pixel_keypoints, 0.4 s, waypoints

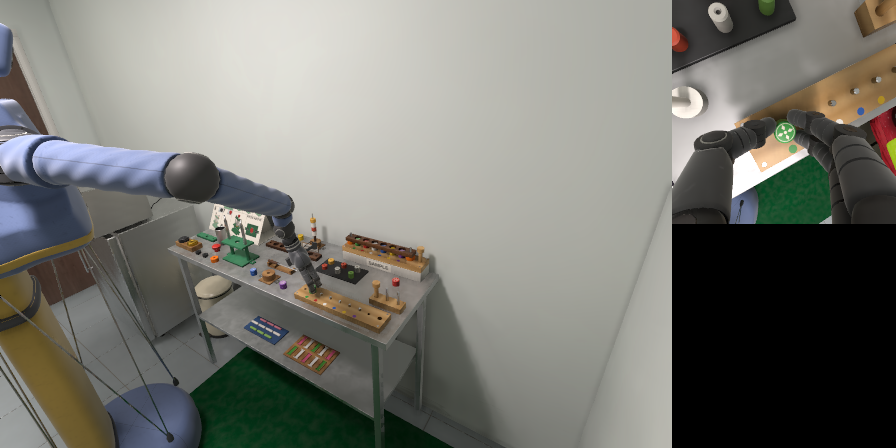R -91 237 1368, 37 84 40, 40 25 -88, 17, tips 0 -21 176, 15 13 176, -15 24 179. Base. Camera 1702, -8 -90 -43

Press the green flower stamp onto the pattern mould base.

R464550498476585494477588503t500503499i500502501m500497498 B500500500
